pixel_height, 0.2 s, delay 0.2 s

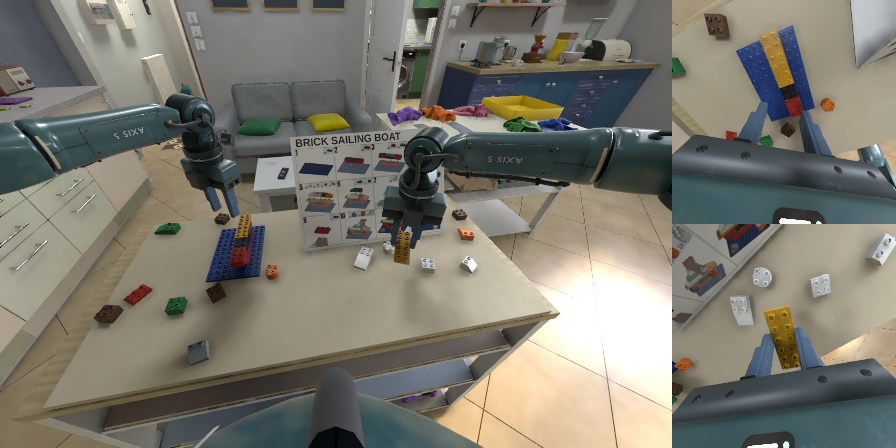R 148 372 385, -1 100 1, 97 1 -24, 30. L -261 336 456, 0 100 0, 91 0 -42, 45. Base. Head 0 40. Camera 503, 0 64 76, 100 0 0

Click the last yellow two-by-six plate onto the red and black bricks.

R402239131500500500470 L223208166500500500500 B498526596 E500500
